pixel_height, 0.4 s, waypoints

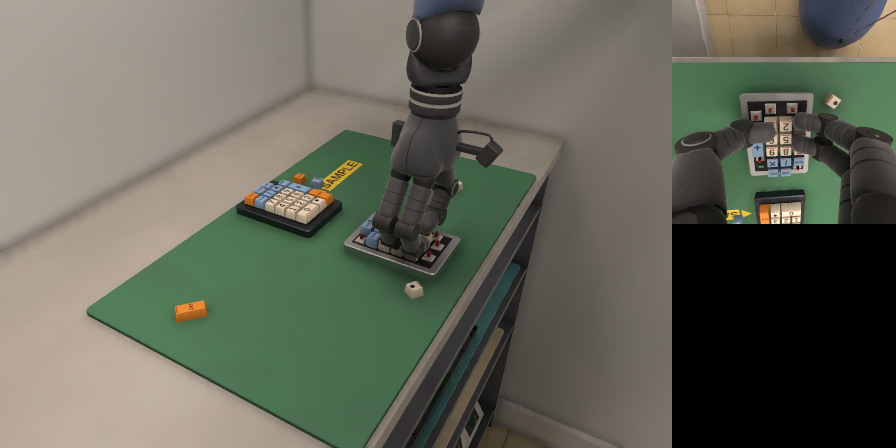R 105 423 602, -4 100 -5, -58 -6 -81, 19, tips 0 -21 157, 15 20 160, -15 20 160. Base. Camera 458, -1 55 83, 100 1 0

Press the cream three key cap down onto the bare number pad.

R417235042502500499502t500499505i500501501m500500500 B500500500
